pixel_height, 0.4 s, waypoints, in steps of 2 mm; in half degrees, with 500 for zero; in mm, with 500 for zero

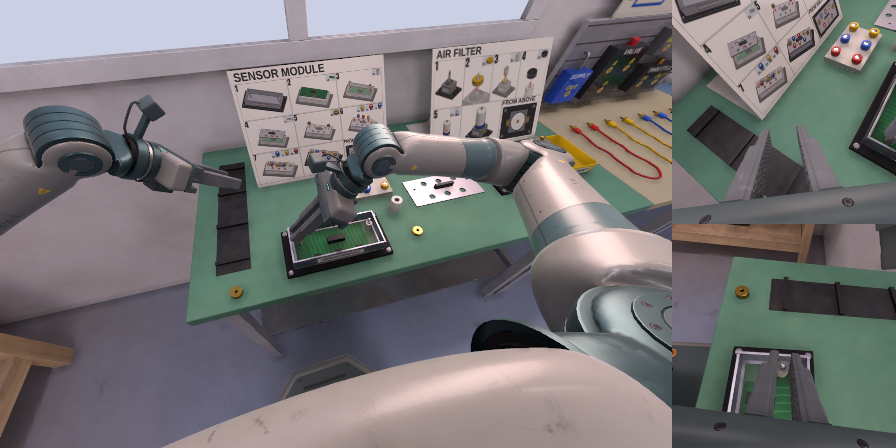R -90 458 316, -62 78 -12, -18 1 98, 15. L -245 384 412, 37 75 55, 83 0 -56, 34. Camera 1373, 0 80 60, 100 0 0

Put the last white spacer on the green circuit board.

R296233454501501499485 L227179494500500500500
